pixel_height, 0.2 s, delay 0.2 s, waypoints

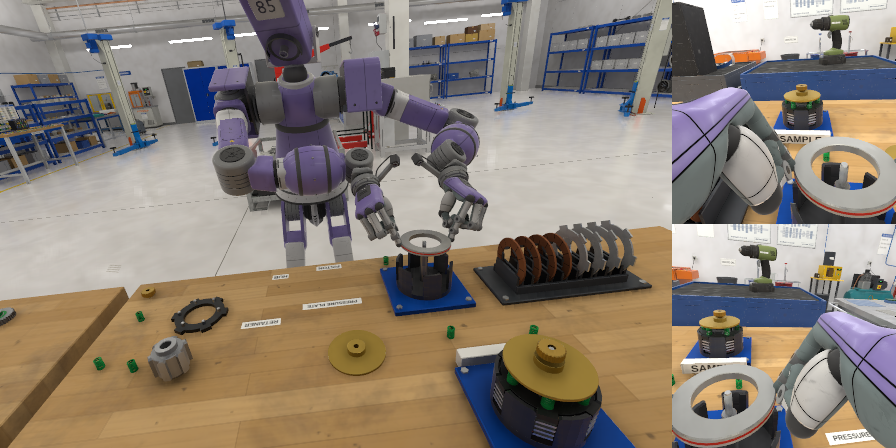R 95 319 592, 42 79 -45, -34 -32 -88, 0, tips 21 44 80, 17 48 125, 6 44 74, -10 40 66. L 211 323 601, -37 79 -49, -45 31 84, 0, tips 21 -44 80, 18 -45 123, 6 -44 75, -10 -40 66. Base. Camera 440, -4 41 91, 100 9 0

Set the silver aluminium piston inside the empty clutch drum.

R399249099500499499500t500501500i501493498m500500500r500500500 L448245096499501501500t500499500i501506498m500500501r500500500 B500500500
